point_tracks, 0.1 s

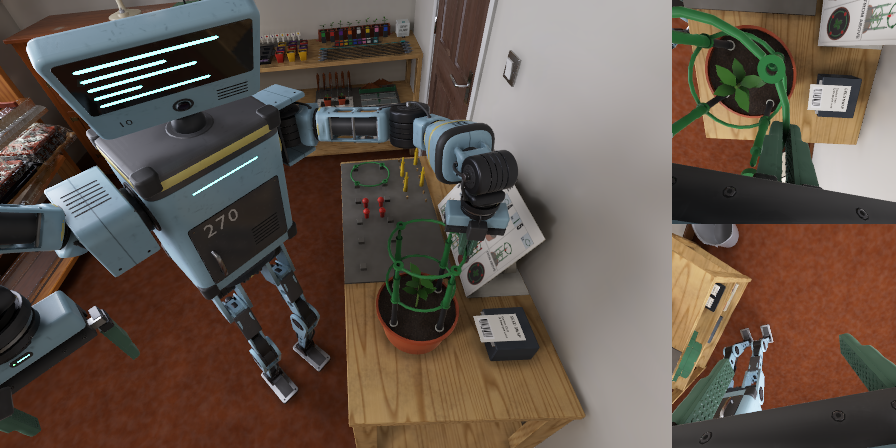R -311 196 425, 11 70 70, -70 56 -45, 110. L 282 53 753, 8 68 72, 98 7 -17, 6. Base. Camera 973, -9 -69 -72
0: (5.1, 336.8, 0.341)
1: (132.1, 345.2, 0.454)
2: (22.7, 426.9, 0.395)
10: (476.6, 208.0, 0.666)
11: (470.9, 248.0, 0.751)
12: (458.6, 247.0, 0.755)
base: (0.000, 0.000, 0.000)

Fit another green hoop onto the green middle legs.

0: (5.1, 337.0, 0.341)
1: (132.1, 345.3, 0.454)
2: (22.6, 427.1, 0.395)
10: (477.1, 208.8, 0.667)
11: (470.0, 248.6, 0.752)
12: (460.2, 247.8, 0.756)
